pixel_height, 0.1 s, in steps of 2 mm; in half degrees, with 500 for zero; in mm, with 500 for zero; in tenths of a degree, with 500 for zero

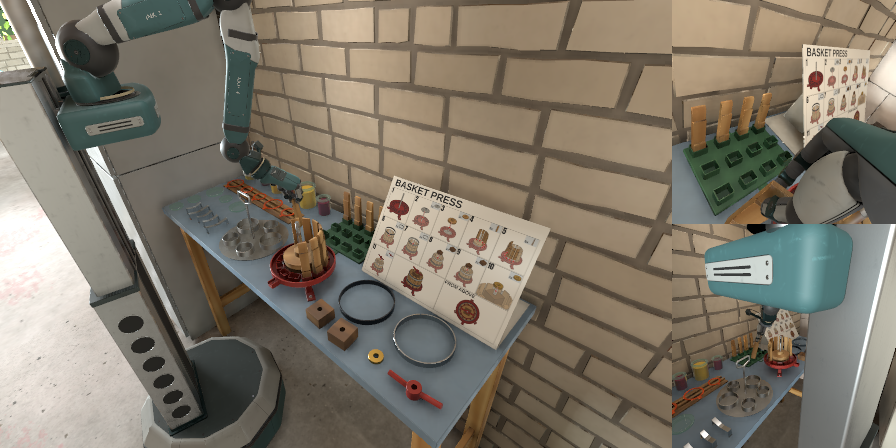R -164 518 939, 8 94 34, 95 3 -33, 0, tips 15 35 124, 16 56 125, 7 43 71. Base. Camera 1535, -4 55 84, 100 7 0

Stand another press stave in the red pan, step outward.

R284204509519529489500t500501499i500498499m500500500
